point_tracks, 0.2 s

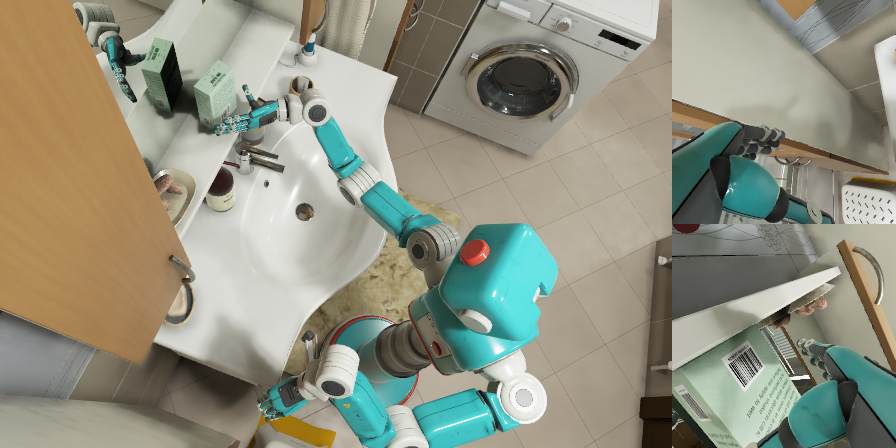R -205 -226 906, -88 -47 0, -44 84 -32, 63, tips 10 -20 75, 16 89 70, 3 94 74, -11 90 70, -24 79 60. L -94 292 817, -15 37 92, 90 -34 28, 63, tips 10 8 81, 14 -69 82, 3 -70 83, -8 -70 80, -19 -69 68. Camera 1162, 15 -37 -92
0: (283.9, 134.7, 0.907)
1: (239.8, 89.3, 0.920)
2: (217.5, 122.1, 0.893)
3: (0.010, -0.020, 0.075)
4: (0.016, 0.089, 0.070)
5: (0.003, 0.094, 0.074)
6: (-0.011, 0.090, 0.070)
7: (-0.024, 0.079, 0.060)
10: (284.4, 388.0, 0.707)
11: (303.1, 381.0, 0.828)
12: (258.5, 402.4, 0.805)
13: (0.010, 0.008, 0.081)
14: (0.014, -0.069, 0.082)
15: (0.003, -0.070, 0.083)
16: (-0.008, -0.070, 0.080)
17: (-0.019, -0.069, 0.068)

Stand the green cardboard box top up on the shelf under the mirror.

0: (298.9, 140.5, 0.904)
1: (254.2, 94.9, 0.916)
2: (232.5, 128.0, 0.889)
3: (0.010, -0.021, 0.075)
4: (0.016, 0.090, 0.069)
10: (284.6, 388.1, 0.707)
11: (303.1, 381.0, 0.828)
12: (258.5, 402.4, 0.805)
